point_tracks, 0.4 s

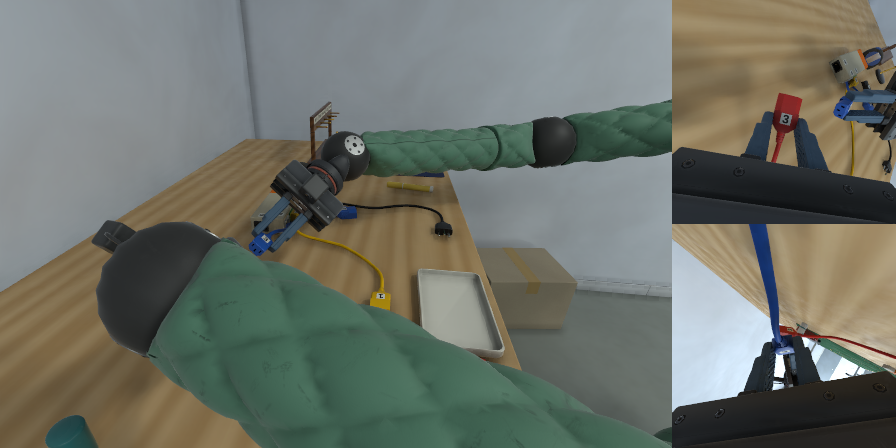R -102 19 528, -57 67 -48, 72 69 10, 23. L -148 89 433, -20 22 95, 71 -64 30, 27. Camera 351, -1 -89 -46
0: (314.8, 186.2, 0.586)
1: (256.5, 225.9, 0.526)
2: (277.6, 245.4, 0.530)
10: (198.1, 291.9, 0.318)
11: (230.3, 282.1, 0.440)
12: (199.2, 309.2, 0.426)

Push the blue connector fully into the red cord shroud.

0: (314.6, 181.9, 0.604)
1: (264.1, 218.1, 0.531)
2: (272.1, 228.6, 0.537)
10: (222.2, 288.1, 0.328)
11: (238.4, 269.3, 0.447)
12: (228.6, 282.4, 0.444)
